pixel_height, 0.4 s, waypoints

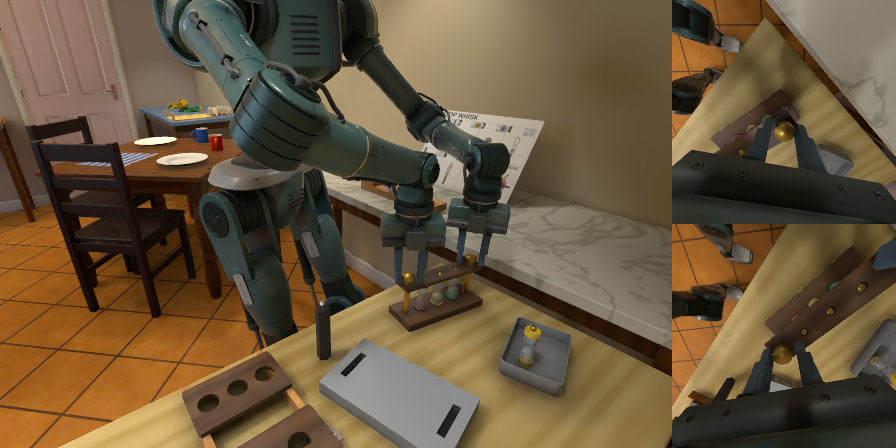R 137 377 595, 2 100 -1, 100 -2 -2, 31. L 279 379 666, 0 100 1, 93 1 -37, 31. Base. Camera 483, 0 41 91, 100 1 0

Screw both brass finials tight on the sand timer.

R408274106500493500469 L470257104500492500469 B500500500
